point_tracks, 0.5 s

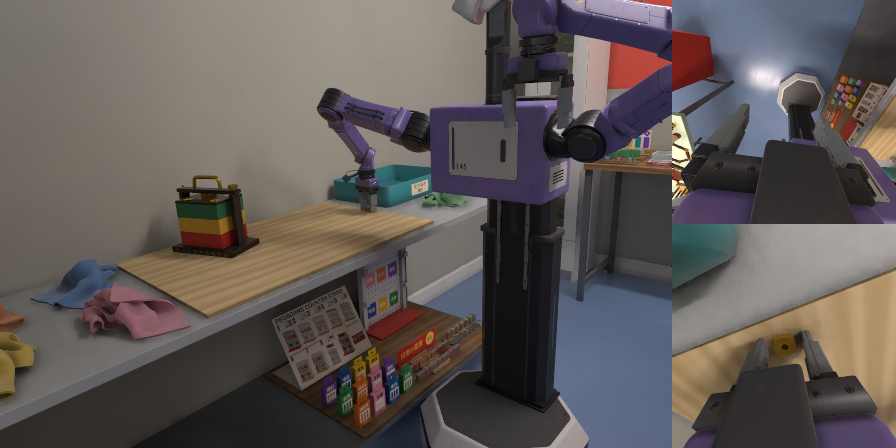R 128 -62 1907, 8 96 28, 54 19 -82, 50. L 385 -198 934, 8 96 28, -69 -15 70, 94. Base. Camera 510, -8 -96 -28
0: (365.7, 177.3, 1.874)
1: (362.3, 205.8, 1.936)
2: (372.9, 208.7, 1.878)
10: (536.7, 55.2, 0.900)
11: (506.3, 120.6, 0.974)
12: (564.5, 120.7, 0.893)
base: (0.000, 0.000, 0.000)

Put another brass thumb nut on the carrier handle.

0: (365.8, 177.5, 1.874)
1: (366.0, 206.9, 1.915)
2: (369.1, 207.8, 1.899)
10: (536.7, 55.3, 0.900)
11: (506.3, 120.7, 0.973)
12: (564.5, 120.8, 0.893)
